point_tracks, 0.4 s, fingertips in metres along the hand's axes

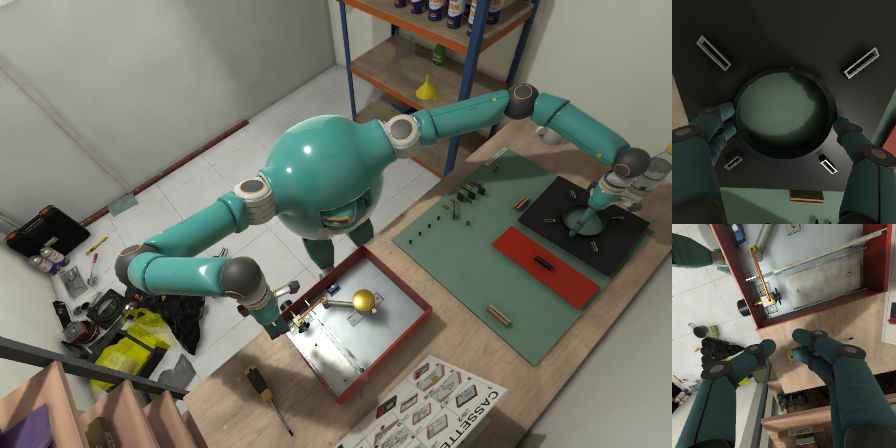R -136 220 801, 12 54 83, 44 72 -54, 17, tips 0 -18 145, 12 17 147, -12 16 146. L 728 -17 1014, 13 54 83, -72 62 -29, 107, tips 0 64 146, 12 -60 147, -12 -61 147. Base. Camera 972, -13 -54 -83
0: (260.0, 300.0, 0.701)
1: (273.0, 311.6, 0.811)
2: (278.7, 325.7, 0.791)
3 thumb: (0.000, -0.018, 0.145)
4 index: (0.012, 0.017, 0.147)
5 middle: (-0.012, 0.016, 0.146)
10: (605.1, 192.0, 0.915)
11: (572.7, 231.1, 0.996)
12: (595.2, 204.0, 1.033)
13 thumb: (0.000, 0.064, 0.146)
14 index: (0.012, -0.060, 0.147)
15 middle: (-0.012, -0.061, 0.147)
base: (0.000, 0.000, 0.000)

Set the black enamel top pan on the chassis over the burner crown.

0: (259.7, 299.9, 0.701)
1: (273.0, 311.4, 0.811)
2: (276.8, 326.4, 0.790)
3 thumb: (0.000, -0.017, 0.145)
4 index: (0.012, 0.018, 0.147)
5 middle: (-0.012, 0.017, 0.146)
10: (605.8, 190.9, 0.911)
11: (574.6, 228.6, 0.994)
12: (594.7, 204.5, 1.027)
13 thumb: (0.000, 0.015, 0.142)
14 index: (0.012, -0.020, 0.145)
15 middle: (-0.012, -0.021, 0.146)
